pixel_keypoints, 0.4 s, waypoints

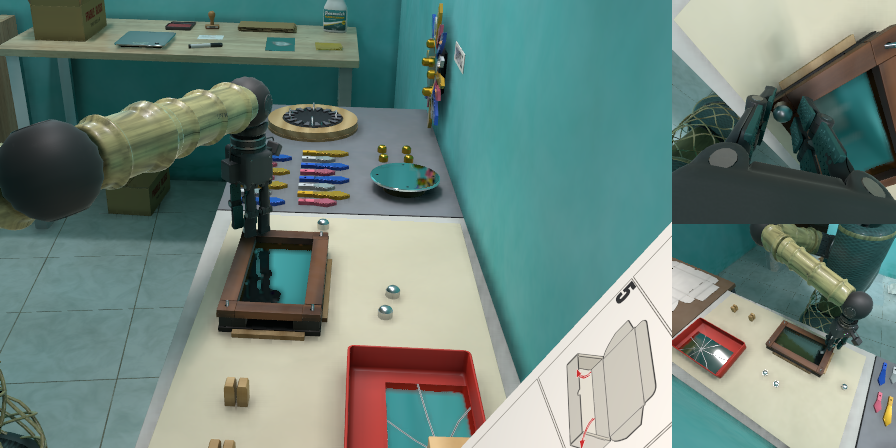R -160 -5 1358, -2 89 45, 62 37 -69, 32. Base. Camera 694, 3 -89 -45

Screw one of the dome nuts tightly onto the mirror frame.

R411406500413488498414501500 B500500500
